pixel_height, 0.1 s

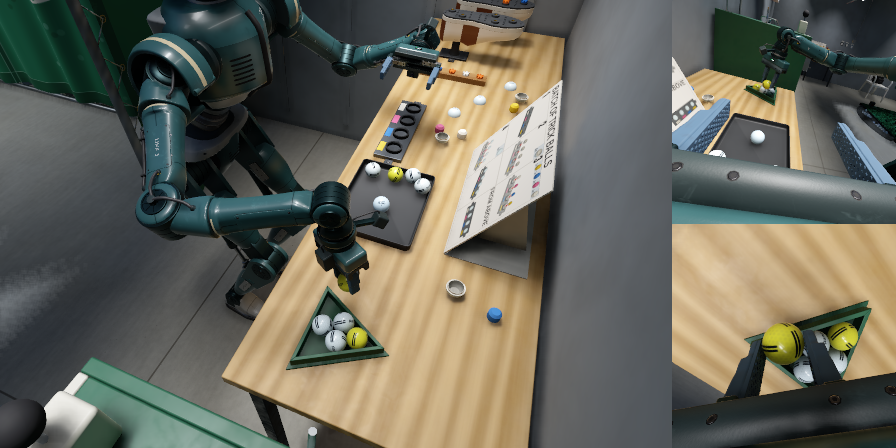R 20 698 473, 14 99 -4, 56 -11 -82, 41. L 176 545 977, -38 7 -92, -93 -3 37, 110. Base. Camera 794, 0 75 67, 100 0 0

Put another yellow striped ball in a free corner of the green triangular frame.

R332297095502499508496 L405078249 B500500500
